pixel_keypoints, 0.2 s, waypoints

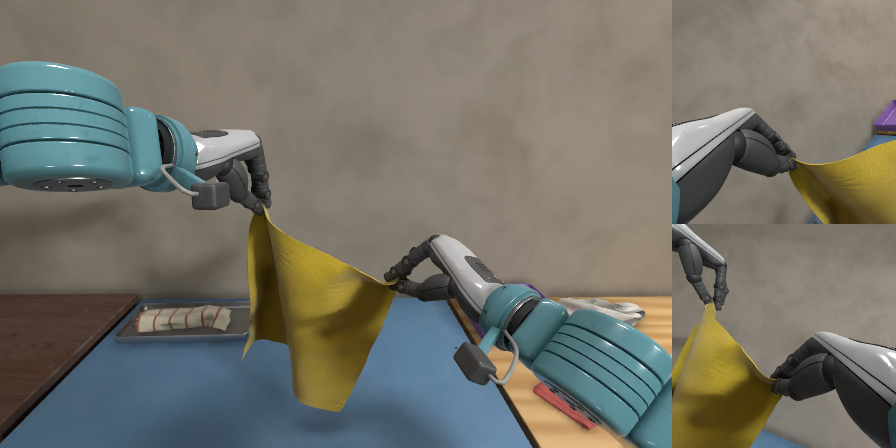R 83 74 427, -57 32 76, 4 -91 41, 0, tips 14 41 125, 23 49 125, 4 48 126. L -98 -30 413, 19 58 79, -26 81 -53, 0, tips 14 -39 125, 19 -49 125, 5 -50 125. Base. Head 0 20. Camera 1313, 0 -94 -34

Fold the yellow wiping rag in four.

R643552474566598488563571489t503518494i497490496m501493497 L377372495418491494424473495t503480493i500513495m500505498 B500500500
